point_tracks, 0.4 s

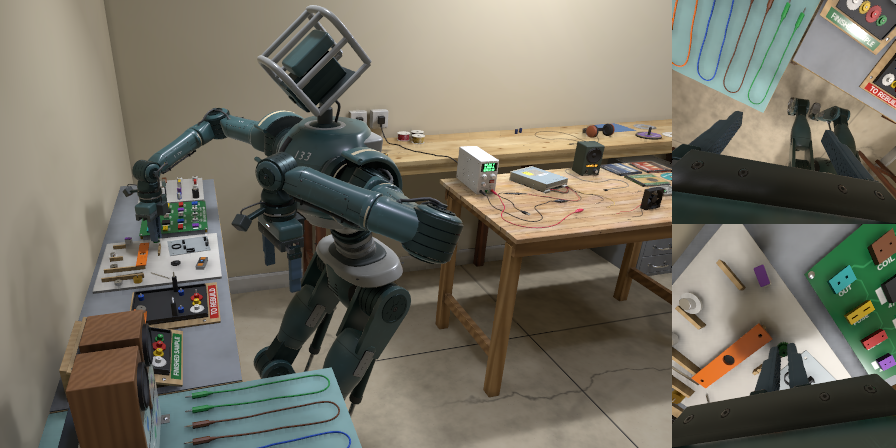R -552 37 1639, -1 91 41, 19 -40 90, 12. L -107 94 1057, 0 91 42, -49 -36 79, 110. Base. Camera 755, 0 -91 -41
0: (149.7, 198.6, 1.589)
1: (152.4, 237.2, 1.625)
2: (157.5, 232.9, 1.653)
10: (278.3, 215.1, 1.007)
11: (268.0, 257.1, 1.108)
12: (295.2, 285.6, 1.005)
base: (0.000, 0.000, 0.000)

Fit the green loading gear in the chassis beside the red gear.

0: (156.7, 202.3, 1.521)
1: (159.2, 242.2, 1.558)
2: (165.2, 238.1, 1.583)
10: (278.1, 215.1, 1.007)
11: (267.9, 257.0, 1.108)
12: (295.0, 285.6, 1.005)
